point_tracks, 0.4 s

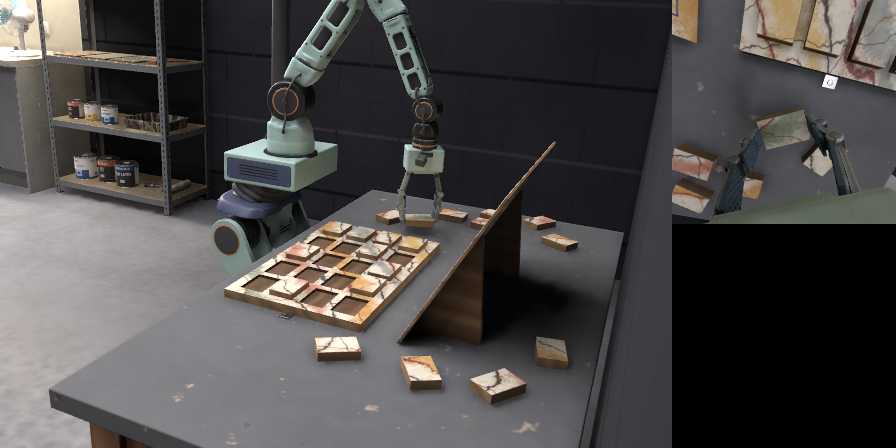R 220 -26 1760, -4 94 33, -100 -2 -6, 74. Base. Camera 599, 4 -94 -33
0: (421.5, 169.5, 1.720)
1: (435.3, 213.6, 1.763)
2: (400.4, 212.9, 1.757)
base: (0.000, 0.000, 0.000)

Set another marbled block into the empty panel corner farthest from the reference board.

0: (410.7, 157.6, 1.669)
1: (424.0, 204.4, 1.704)
2: (389.8, 201.4, 1.715)
